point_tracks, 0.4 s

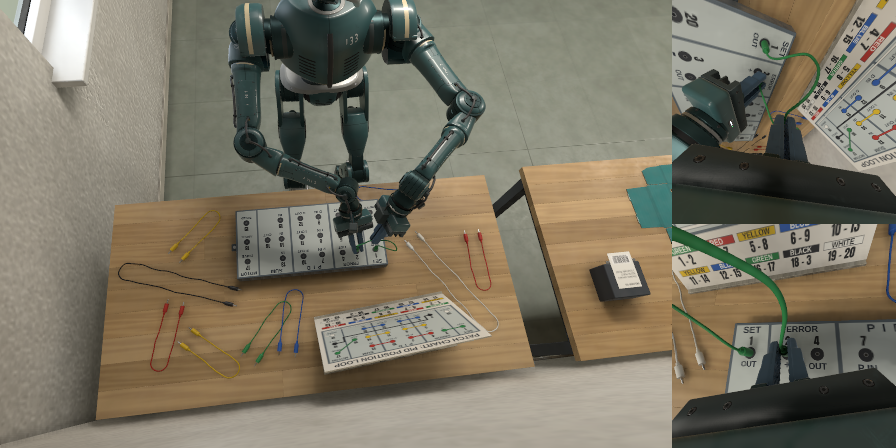R 68 76 1219, 17 83 53, -95 28 -14, 11. L 111 41 1096, -40 66 64, 28 75 -59, 3. Base. Camera 1243, 4 -34 -94
0: (350.8, 215.2, 1.156)
1: (361.2, 245.8, 1.221)
2: (351.8, 248.8, 1.217)
10: (395.5, 208.7, 1.019)
11: (375.8, 240.7, 1.089)
12: (373.0, 234.4, 1.103)
base: (0.000, 0.000, 0.000)

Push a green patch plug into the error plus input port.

0: (350.6, 215.8, 1.160)
1: (359.3, 246.8, 1.225)
2: (353.4, 248.7, 1.222)
10: (395.1, 211.7, 1.029)
11: (375.8, 243.6, 1.098)
12: (372.7, 236.6, 1.114)
